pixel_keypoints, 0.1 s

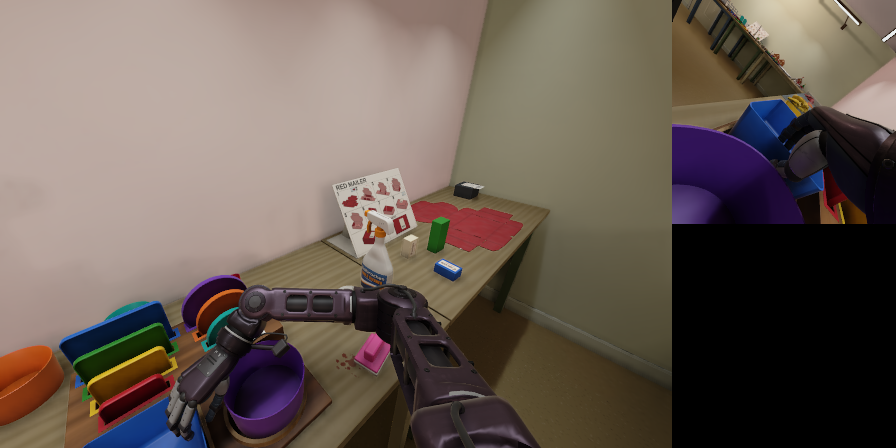R -224 326 402, -23 96 16, -51 2 -86, 22, tips 12 22 104, 18 57 105, 3 56 105, -11 57 103, -23 58 92. Base. Head -42 26. Camera 549, 0 -90 -44

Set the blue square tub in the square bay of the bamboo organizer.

R375686488377768494349798483t500499500i500499500m500500500r500500500l500500500 B500500500
